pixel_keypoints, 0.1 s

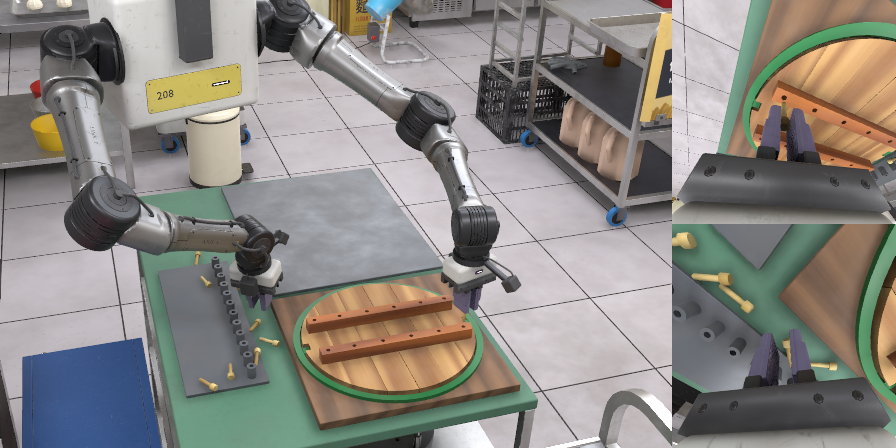R -158 157 1869, 5 75 66, 95 18 -28, 17. L 255 153 1758, -1 86 51, -85 25 -46, 11. Base. Camera 1982, 1 -86 -51

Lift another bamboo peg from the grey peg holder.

R417557503 L633538500624617501632612498 B500500500
